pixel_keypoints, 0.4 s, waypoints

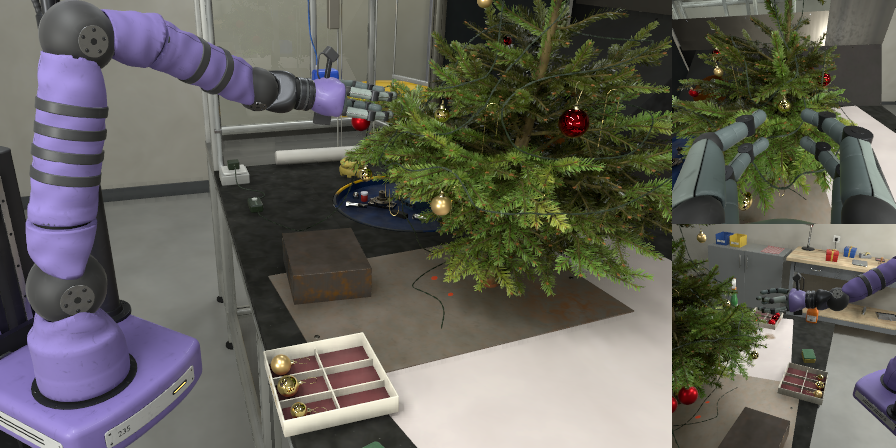R 90 -237 1206, 92 2 38, 34 38 -86, 38, tips 18 -27 146, 18 27 147, -18 27 147, -18 -27 147. Camera 767, 0 -91 -40

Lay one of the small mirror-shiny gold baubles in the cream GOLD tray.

R532327536578330535593341532t500500500i500500500m500500500r500500500
